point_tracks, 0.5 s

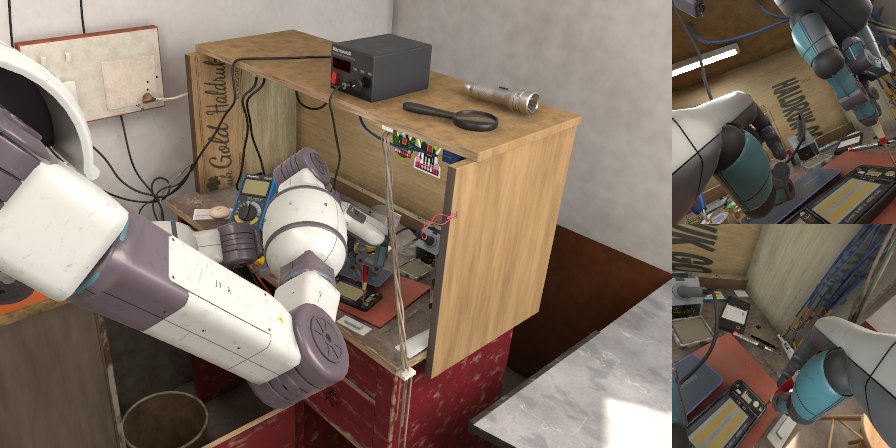R 60 102 1369, 3 86 50, 96 11 -26, 0, tips 22 43 153, 24 70 155, 9 56 79. L 24 68 1493, 71 49 50, -59 81 5, 0, tips 24 -45 133, 27 -72 136, 9 -54 92. Base. Camera 1592, 3 -88 -47
0: (363.9, 221.9, 1.309)
1: (359.9, 272.2, 1.372)
2: (369.4, 273.5, 1.366)
3: (0.022, 0.043, 0.153)
4: (0.024, 0.070, 0.155)
5: (0.009, 0.056, 0.079)
10: (306.1, 227.1, 1.433)
11: (343.0, 257.0, 1.494)
12: (348.4, 249.8, 1.493)
13: (0.024, -0.045, 0.133)
14: (0.027, -0.072, 0.136)
15: (0.009, -0.054, 0.092)
base: (0.000, 0.000, 0.000)

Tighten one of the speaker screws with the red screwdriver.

0: (365.1, 219.6, 1.306)
1: (360.3, 270.4, 1.367)
2: (370.2, 270.2, 1.367)
3: (0.023, 0.056, 0.149)
4: (0.026, 0.056, 0.150)
10: (306.2, 227.0, 1.433)
11: (343.2, 257.0, 1.494)
12: (348.5, 249.8, 1.493)
15: (0.009, -0.054, 0.093)
